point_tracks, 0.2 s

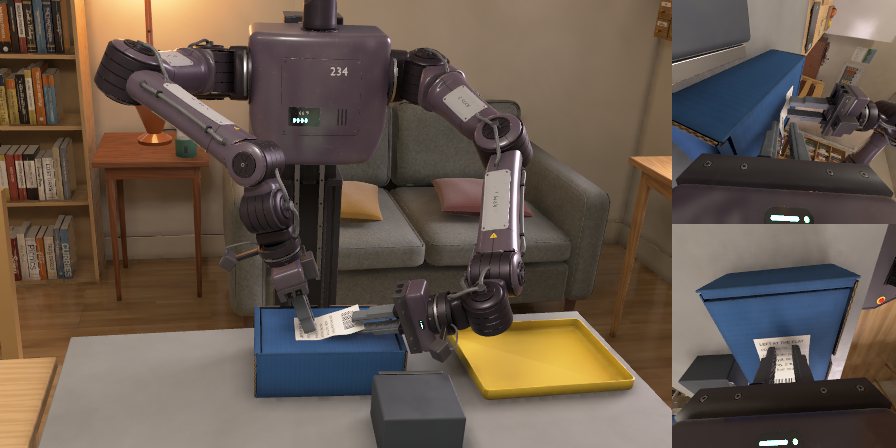R -48 161 1221, 30 88 37, -10 -36 93, 22. L 43 162 1201, -92 15 37, -30 -87 -39, 14. Base. Camera 1493, 4 -92 -38
0: (283.2, 257.6, 1.176)
1: (307.4, 325.7, 1.202)
2: (305.8, 313.6, 1.240)
10: (431.4, 313.8, 1.157)
11: (357.9, 313.0, 1.195)
12: (363.9, 329.8, 1.208)
base: (0.000, 0.000, 0.000)

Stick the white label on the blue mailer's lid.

0: (282.9, 259.7, 1.178)
1: (306.9, 327.5, 1.203)
2: (305.3, 315.3, 1.242)
10: (441.7, 305.6, 1.156)
11: (368.9, 311.7, 1.197)
12: (376.6, 327.9, 1.210)
